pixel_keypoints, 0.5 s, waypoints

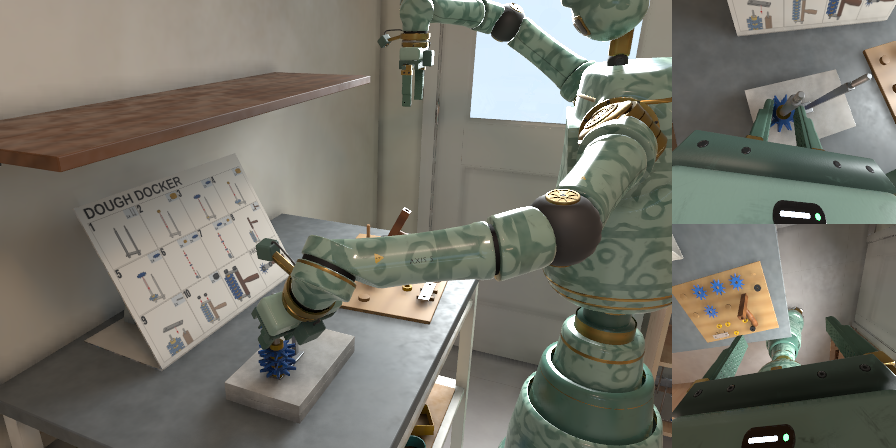R 190 -311 1337, 1 93 36, 36 -34 87, 110. L -89 167 811, -38 54 75, 79 -22 57, 29. Base. Camera 552, -1 -93 -36

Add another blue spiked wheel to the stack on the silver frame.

R577235500569317500581306500 L509561494507606508457628494 B500500500
